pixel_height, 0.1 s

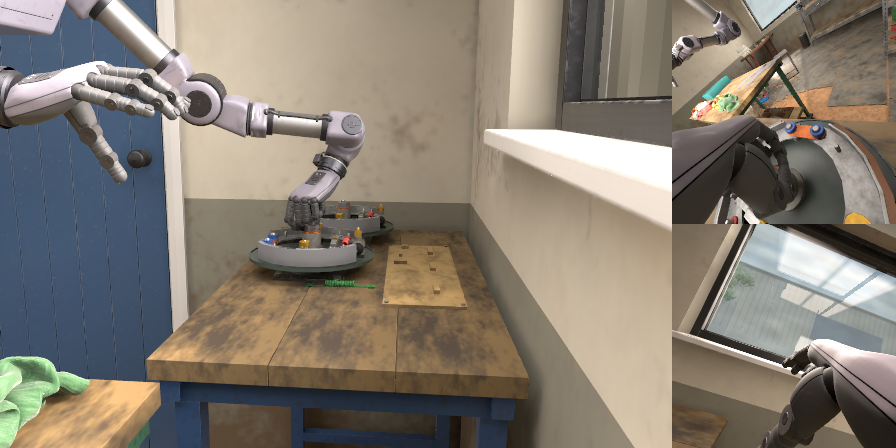R -214 36 698, 72 67 18, 69 -68 -25, 96, tips 15 -12 123, 26 105 124, 5 106 125, -16 106 122, -40 102 103. L -65 268 1301, -1 100 1, 73 0 69, 0, tips 20 -42 106, 21 -51 107, 5 -45 63, -12 -43 56, -28 -40 51. Base. Camera 346, 0 19 98, 100 0 0

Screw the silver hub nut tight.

R146138310i500500500 L305232078500500500501t497497496i500501496m500501502r500500501l500500501 B500500500
